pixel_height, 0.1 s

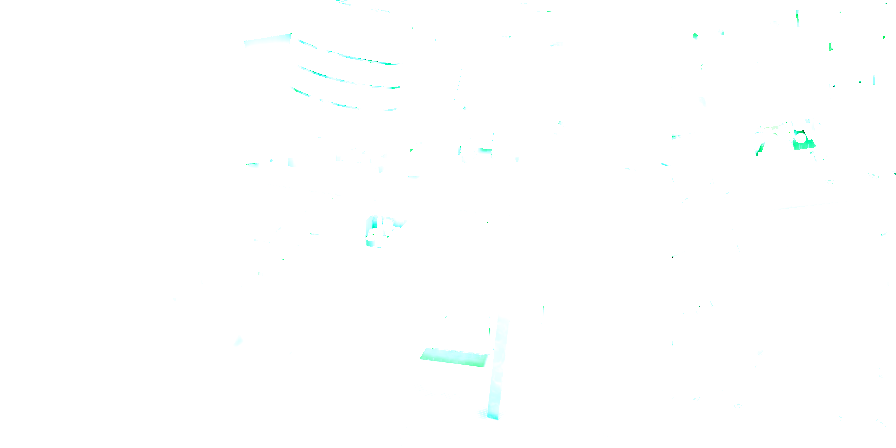R 318 224 1094, 0 100 0, 79 0 62, 128. L 53 315 779, 0 100 0, 43 0 90, 127. Base. Camera 403, 0 36 93, 100 -1 0

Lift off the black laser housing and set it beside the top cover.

R524114179 L375233088500500500473 B500500500
